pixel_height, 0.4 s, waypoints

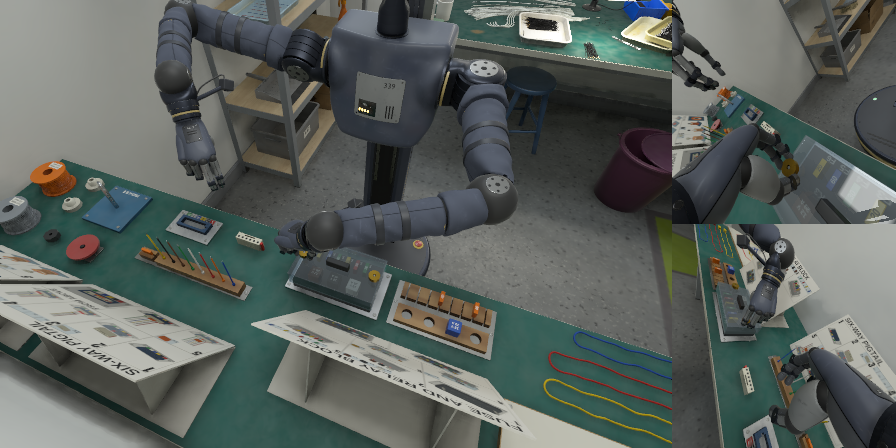R -293 585 602, 0 100 -1, 36 -1 -93, 36, tips 15 21 124, 23 72 125, 7 73 126, -10 40 66, -21 39 59. L -90 704 466, -1 100 0, 71 0 -71, 17, tips 20 -29 124, 24 -63 126, 5 -58 124, -10 -42 57, -22 -41 52. Base. Camera 796, -1 79 62, 100 2 0

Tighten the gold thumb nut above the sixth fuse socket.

R215176211500500500501t500500500i501501500r500501500l500500500 L302250091500504499504t502503500i500497500m500497500r500500501l501501500 B500500500
